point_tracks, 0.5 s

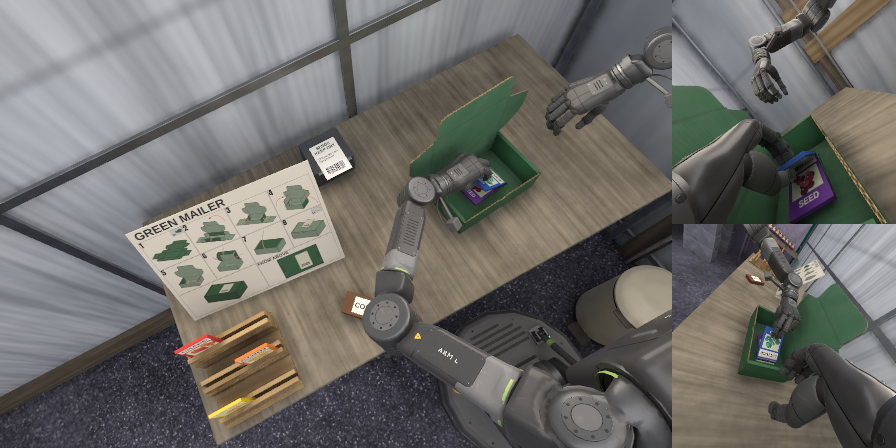R 545 -228 945, 5 40 91, -98 19 -3, 42, tips 15 19 125, 21 75 125, 4 75 125, -12 76 121, -27 78 109. L 365 -116 1021, 57 2 82, -63 65 43, 8, tips 15 -32 124, 24 -56 125, 6 -55 125, -10 -43 56, -22 -42 51. Base. Camera 1008, -11 -38 -92
0: (595.3, 89.8, 0.835)
1: (580.1, 123.5, 0.946)
2: (554.9, 128.3, 0.944)
3: (0.015, 0.019, 0.125)
4: (0.021, 0.075, 0.125)
5: (0.004, 0.075, 0.125)
6: (-0.012, 0.076, 0.121)
7: (-0.027, 0.078, 0.109)
10: (464.3, 171.5, 0.923)
11: (474.7, 181.1, 1.027)
12: (483.4, 173.3, 1.015)
13: (0.015, -0.032, 0.124)
14: (0.024, -0.056, 0.125)
15: (0.006, -0.055, 0.125)
16: (-0.010, -0.043, 0.056)
17: (-0.022, -0.042, 0.051)
base: (0.000, 0.000, 0.000)

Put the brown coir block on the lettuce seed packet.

0: (595.3, 89.8, 0.835)
1: (580.3, 123.4, 0.946)
2: (554.8, 128.3, 0.944)
3: (0.015, 0.019, 0.124)
5: (0.004, 0.076, 0.125)
6: (-0.013, 0.075, 0.121)
7: (-0.027, 0.077, 0.109)
10: (466.9, 171.9, 0.938)
11: (463.3, 192.5, 1.053)
12: (484.0, 175.7, 1.037)
13: (0.015, -0.016, 0.124)
14: (0.024, -0.076, 0.126)
15: (0.006, -0.076, 0.125)
16: (-0.010, -0.041, 0.062)
17: (-0.021, -0.040, 0.056)
